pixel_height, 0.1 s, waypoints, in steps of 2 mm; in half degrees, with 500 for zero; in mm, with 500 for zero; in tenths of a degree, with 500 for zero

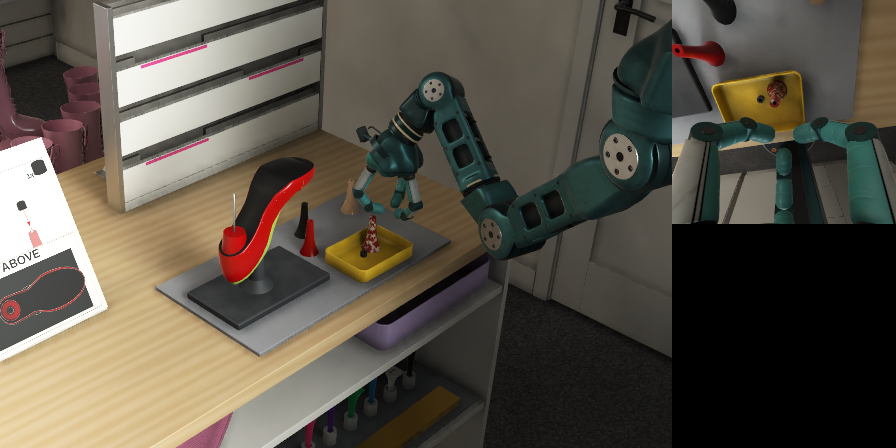R 142 955 1634, 1 100 0, 99 -1 13, 24, tips 0 -20 137, 18 10 136, -17 10 136. Base. Camera 1955, 2 52 86, 100 -5 0

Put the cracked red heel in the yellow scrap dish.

R385210500500495501501t500499500i500500500m501500499 B500500500
